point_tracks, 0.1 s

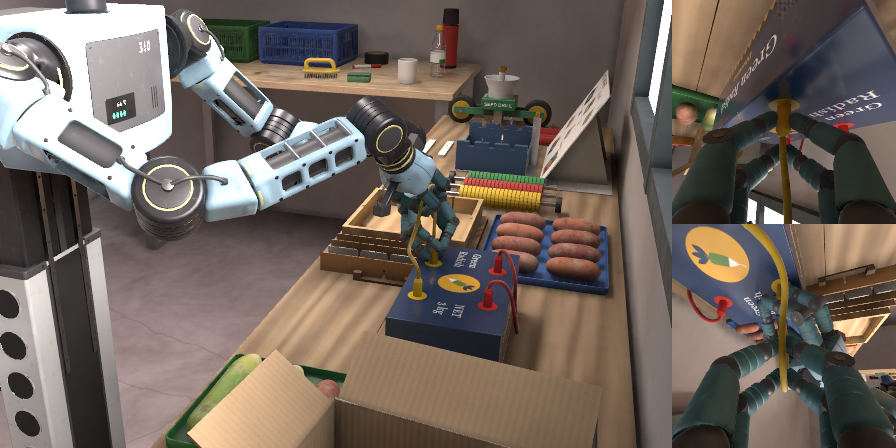R 150 -38 1201, 42 45 79, -80 -22 56, 0, tips 19 -5 129, 19 4 131, -19 5 130, -19 -4 130. L 172 42 1246, 23 90 -36, 94 -12 31, 6, tips 18 11 129, 19 -12 131, -19 -5 130, -19 4 130. Base. Camera 635, 0 -93 -37
0: (400.1, 162.3, 1.106)
1: (431.0, 201.0, 1.195)
2: (420.4, 198.5, 1.206)
3: (0.019, -0.005, 0.129)
4: (0.019, 0.004, 0.131)
5: (-0.019, 0.005, 0.130)
6: (-0.019, -0.004, 0.130)
10: (416.5, 185.5, 1.290)
11: (442.3, 246.3, 1.250)
12: (428.6, 248.2, 1.242)
13: (0.018, 0.011, 0.129)
14: (0.019, -0.012, 0.131)
15: (-0.019, -0.005, 0.130)
16: (-0.019, 0.004, 0.130)
base: (0.000, 0.000, 0.000)

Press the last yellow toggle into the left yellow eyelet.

0: (400.7, 162.4, 1.106)
1: (431.5, 201.1, 1.195)
2: (420.9, 198.7, 1.206)
3: (0.018, 0.019, 0.113)
4: (0.019, -0.034, 0.099)
5: (-0.019, -0.031, 0.100)
6: (-0.019, 0.031, 0.100)
10: (416.7, 186.8, 1.290)
11: (440.9, 247.8, 1.249)
12: (430.4, 249.3, 1.243)
13: (0.019, -0.018, 0.111)
14: (0.019, 0.032, 0.095)
15: (-0.019, 0.033, 0.096)
16: (-0.019, -0.033, 0.095)
